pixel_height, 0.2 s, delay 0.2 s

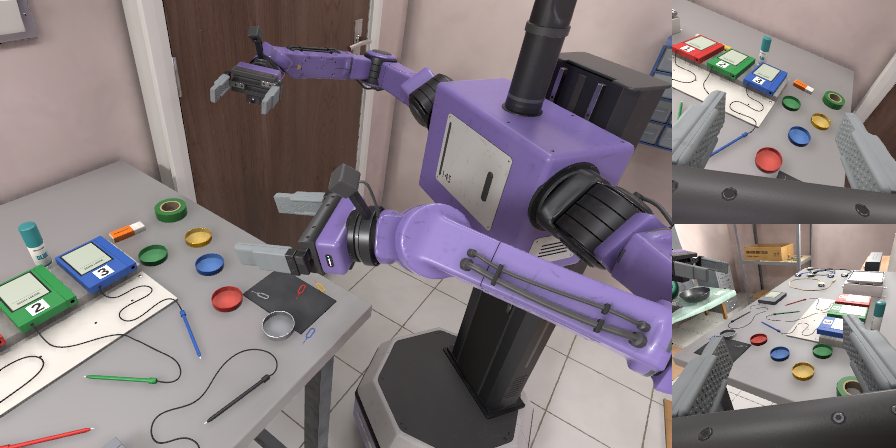R -175 321 840, -19 7 -98, -98 -12 18, 94. L -72 338 447, -90 23 36, 35 -9 93, 94. Camera 534, 3 59 81, 100 -5 0

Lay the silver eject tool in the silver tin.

R240098214 L290254112471509454500
